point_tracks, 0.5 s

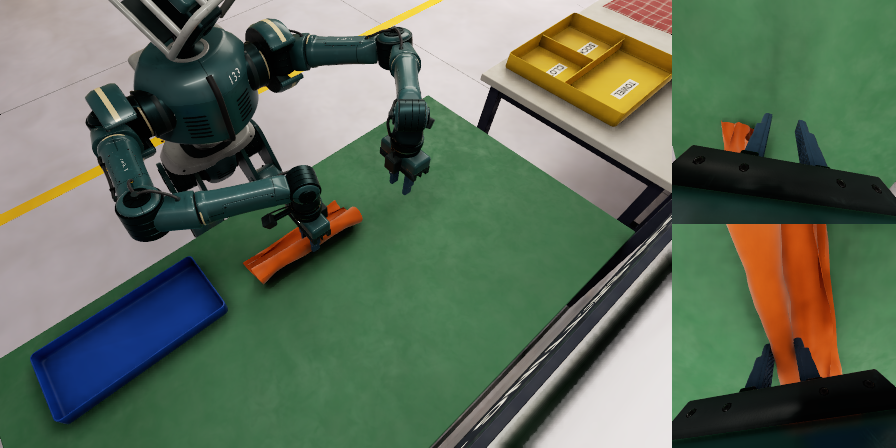R -61 40 986, 2 57 82, -61 -65 46, 28. L 153 -96 983, 3 56 83, 60 65 -46, 34. Base. Camera 1755, -2 -57 -82
0: (305.6, 210.2, 0.887)
1: (315.4, 246.8, 0.975)
2: (303.7, 233.3, 0.997)
10: (404.8, 146.7, 0.884)
11: (407.1, 189.6, 0.971)
12: (391.8, 176.0, 0.996)
base: (0.000, 0.000, 0.000)

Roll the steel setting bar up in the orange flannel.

0: (323.7, 238.3, 0.884)
1: (331.1, 270.5, 0.975)
2: (321.5, 259.4, 0.993)
10: (404.6, 146.5, 0.884)
11: (407.0, 189.4, 0.971)
12: (391.6, 175.8, 0.996)
